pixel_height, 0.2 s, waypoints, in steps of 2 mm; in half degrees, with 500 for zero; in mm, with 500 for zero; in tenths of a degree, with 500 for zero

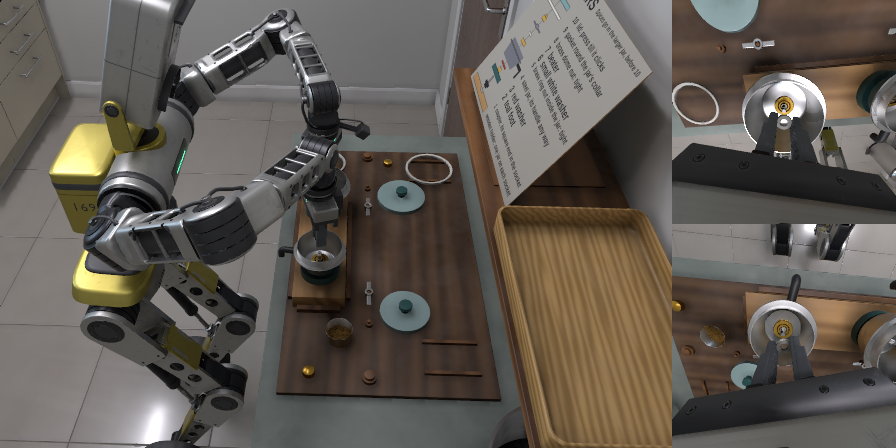R -29 882 864, 0 100 0, -28 0 96, 19. L -22 882 1051, 0 100 1, -34 1 -94, 19. Base. Camera 1880, 0 70 71, 100 -1 0

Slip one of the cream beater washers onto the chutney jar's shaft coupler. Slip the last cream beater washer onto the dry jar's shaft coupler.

R318237496500500500481 L323178496499500499481 B499500500
